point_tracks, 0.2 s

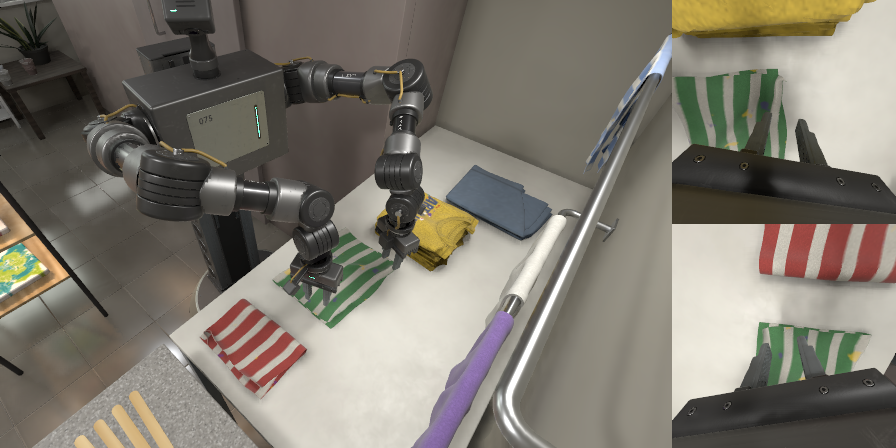R -45 176 861, -2 71 70, -93 -27 25, 36. L 147 94 950, -4 70 72, 53 62 -57, 34. Base. Camera 1649, 4 -70 -72
0: (315.6, 264.4, 0.777)
1: (327.3, 299.7, 0.854)
2: (305.9, 292.0, 0.868)
10: (397.7, 227.5, 0.863)
11: (396.6, 265.4, 0.934)
12: (383.9, 251.6, 0.965)
base: (0.000, 0.000, 0.000)

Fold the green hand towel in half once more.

0: (304.2, 256.5, 0.788)
1: (318.2, 290.8, 0.866)
2: (295.9, 286.7, 0.875)
10: (392.1, 230.3, 0.854)
11: (390.4, 269.6, 0.921)
12: (379.7, 253.2, 0.958)
